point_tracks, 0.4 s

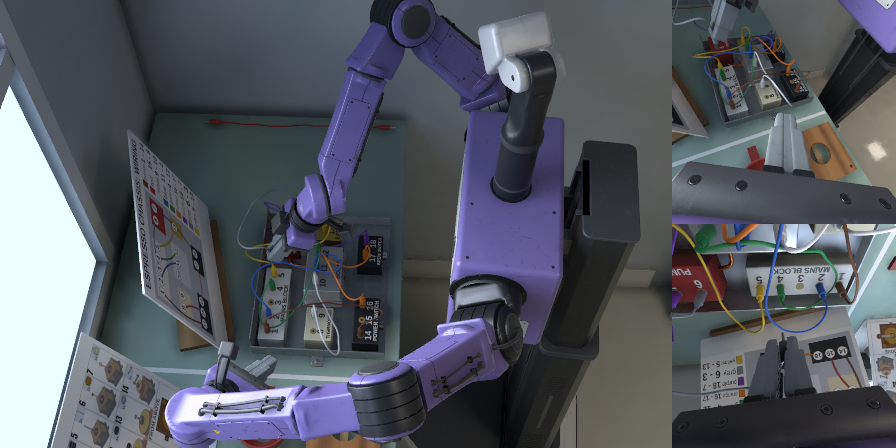R -118 55 1718, -47 52 71, 9 83 -55, 9. L -118 245 1515, 48 -25 84, 83 45 -34, 0. Base. Camera 1624, -3 -56 -83
0: (302.2, 218.9, 1.632)
1: (274.5, 244.8, 1.726)
2: (275.4, 257.5, 1.710)
10: (226.5, 393.9, 1.414)
11: (271.5, 368.0, 1.512)
12: (262.2, 362.2, 1.518)
base: (0.000, 0.000, 0.000)

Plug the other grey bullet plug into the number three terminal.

0: (307.3, 258.2, 1.687)
1: (278.5, 283.7, 1.775)
2: (279.2, 292.4, 1.764)
10: (226.2, 393.6, 1.414)
11: (271.3, 367.8, 1.512)
12: (261.8, 361.8, 1.519)
